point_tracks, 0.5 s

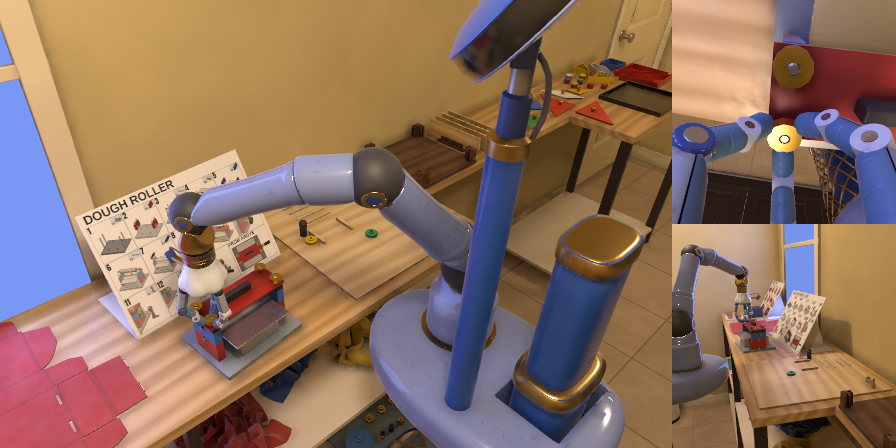R -251 186 1082, 0 82 58, 92 -23 32, 20, tips 0 -17 146, 15 9 146, -17 9 146. Base. Camera 909, -1 -82 -58
0: (200.8, 270.3, 1.013)
1: (199.6, 319.2, 1.076)
2: (219.5, 313.5, 1.088)
3: (0.000, -0.017, 0.146)
4: (0.015, 0.009, 0.146)
5: (-0.017, 0.009, 0.146)
base: (0.000, 0.000, 0.000)

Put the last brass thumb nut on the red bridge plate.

0: (200.7, 270.0, 1.012)
1: (203.1, 316.7, 1.080)
2: (215.8, 315.2, 1.083)
3: (0.000, -0.011, 0.143)
4: (0.007, 0.005, 0.142)
5: (-0.009, 0.005, 0.142)
